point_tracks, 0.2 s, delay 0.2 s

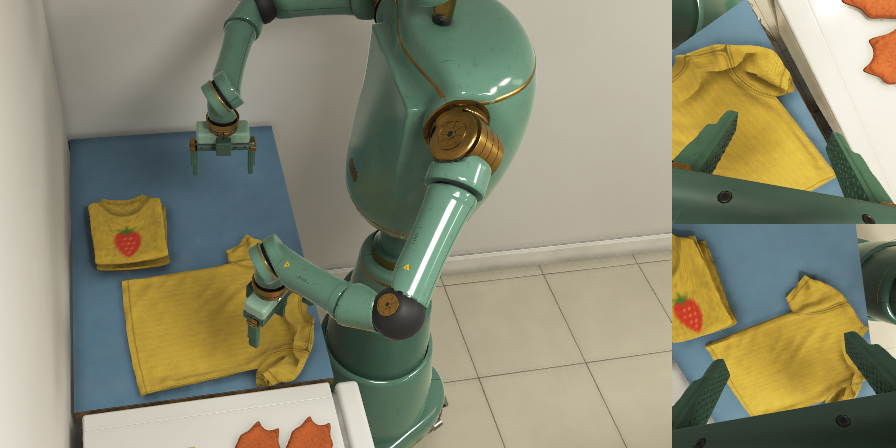R -252 -125 1884, -9 67 73, 99 -4 16, 110. L -141 208 1729, -10 69 72, -50 59 -63, 85. Base. Camera 1620, 10 -67 -73
0: (221.8, 126.2, 1.796)
1: (192.6, 167.8, 1.874)
2: (251.3, 166.3, 1.895)
10: (268.7, 287.8, 1.643)
11: (251.7, 342.2, 1.696)
12: (280.3, 308.0, 1.762)
base: (0.000, 0.000, 0.000)

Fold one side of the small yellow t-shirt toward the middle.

0: (221.7, 126.3, 1.796)
1: (192.5, 167.8, 1.874)
2: (251.2, 166.3, 1.895)
10: (287.5, 295.3, 1.682)
11: (277.0, 349.6, 1.735)
12: (291.6, 313.2, 1.803)
